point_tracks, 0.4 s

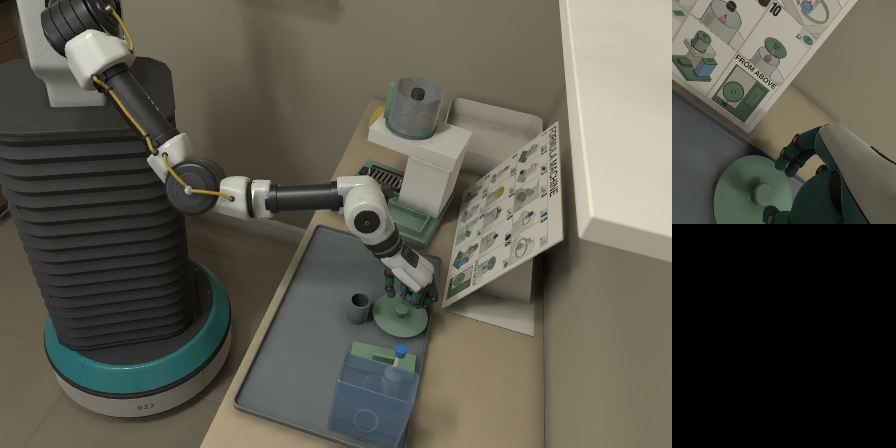R 136 140 1065, -10 74 67, 96 26 -14, 38, tips 15 20 124, 23 73 125, 6 74 125, -10 40 66, -21 39 59. Base. Camera 1633, 11 -74 -67
0: (417.1, 251.8, 0.985)
1: (390.1, 290.8, 1.069)
2: (419.2, 299.1, 1.061)
3: (0.015, 0.020, 0.124)
4: (0.023, 0.073, 0.125)
5: (0.006, 0.074, 0.125)
6: (-0.010, 0.040, 0.066)
7: (-0.021, 0.039, 0.059)
base: (0.000, 0.000, 0.000)

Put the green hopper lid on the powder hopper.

0: (414.4, 261.3, 1.002)
1: (389.1, 299.4, 1.085)
2: (415.6, 306.9, 1.078)
3: (0.015, 0.024, 0.123)
4: (0.023, 0.072, 0.125)
5: (0.006, 0.071, 0.125)
6: (-0.010, 0.041, 0.065)
